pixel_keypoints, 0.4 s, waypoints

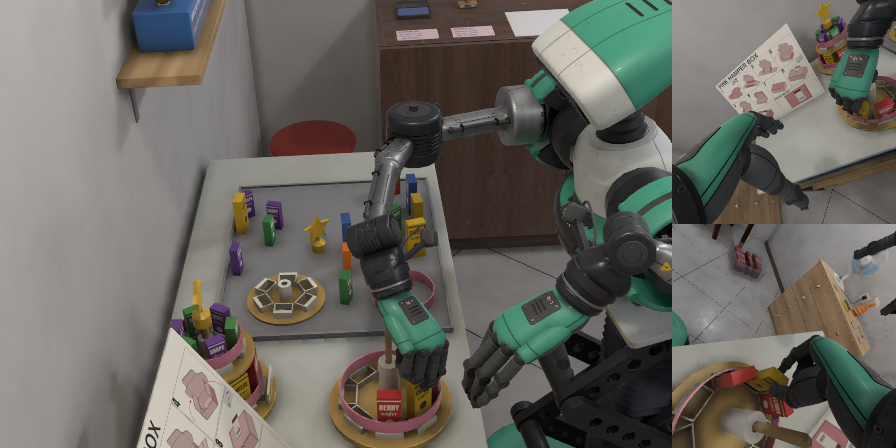R 117 226 1243, -8 87 48, 66 41 -63, 5, tips 19 32 125, 19 61 125, 6 44 74, -10 40 66, -21 39 60. L 221 185 1028, 6 82 57, 99 -13 8, 96, tips 15 12 123, 21 -106 124, 4 -106 125, -13 -107 122, -28 -104 102. Base. Camera 1009, -6 -82 -57

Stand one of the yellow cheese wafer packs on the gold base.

R590641508574735506584746509t500506499i499495498m500500500r500500500l500500500 L687612500 B500500500
